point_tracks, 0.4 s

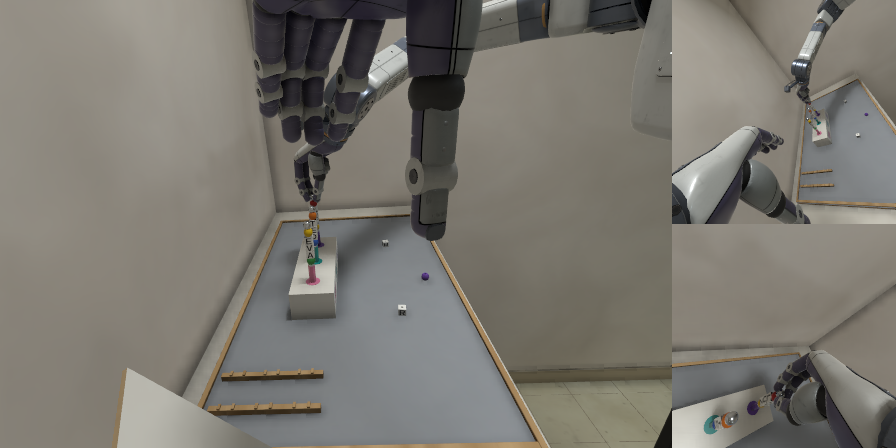R -47 -61 718, 6 92 39, -69 -24 68, 0, tips 15 40 124, 24 58 125, 5 52 124, -10 43 56, -22 42 51. L 19 -38 199, -4 80 60, 41 56 -72, 96, tips 15 12 123, 21 -106 124, 4 -106 125, -13 -107 122, -28 -104 102. Base. Camera 408, -7 -92 -39
0: (307.7, 137.0, 0.672)
1: (315.9, 195.2, 0.712)
2: (309.8, 193.5, 0.725)
3: (0.015, 0.040, 0.124)
4: (0.024, 0.058, 0.125)
5: (0.005, 0.052, 0.124)
6: (-0.010, 0.043, 0.056)
7: (-0.022, 0.042, 0.051)
10: (399.5, -132.0, 0.127)
11: (426.7, 211.7, 0.157)
12: (328.5, 124.7, 0.241)
13: (0.015, 0.012, 0.123)
14: (0.021, -0.106, 0.124)
15: (0.004, -0.106, 0.125)
16: (-0.013, -0.107, 0.122)
17: (-0.028, -0.104, 0.102)
base: (0.000, 0.000, 0.000)

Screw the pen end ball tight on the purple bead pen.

0: (306.8, 137.2, 0.673)
1: (319.4, 194.9, 0.713)
2: (306.0, 194.2, 0.725)
3: (0.011, 0.032, 0.123)
4: (0.024, 0.066, 0.125)
5: (0.005, 0.060, 0.124)
6: (-0.010, 0.043, 0.057)
7: (-0.021, 0.041, 0.051)
10: (397.9, -130.3, 0.128)
11: (425.5, 212.5, 0.157)
12: (327.8, 125.4, 0.241)
